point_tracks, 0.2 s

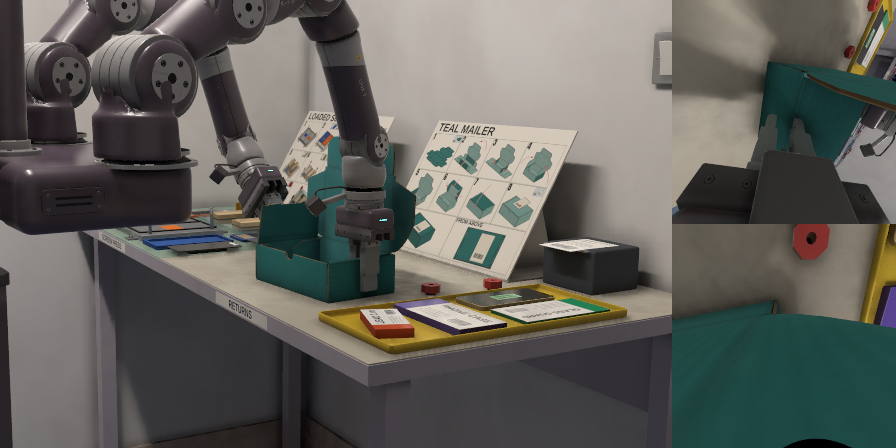R 46 95 1524, 1 99 14, 59 11 -80, 13. L -98 17 1701, 42 79 -45, 44 -61 -66, 20. Base. Camera 352, 1 -99 -15
0: (363.2, 208.1, 1.507)
1: (357.1, 279.7, 1.537)
2: (369.7, 282.9, 1.511)
10: (256.2, 181.5, 1.755)
11: (285.6, 225.5, 1.688)
12: (276.8, 238.8, 1.714)
base: (0.000, 0.000, 0.000)

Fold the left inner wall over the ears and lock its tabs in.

0: (361.6, 212.7, 1.510)
1: (357.8, 284.7, 1.535)
2: (366.7, 286.9, 1.517)
10: (259.6, 182.3, 1.746)
11: (288.9, 227.6, 1.680)
12: (279.8, 240.6, 1.707)
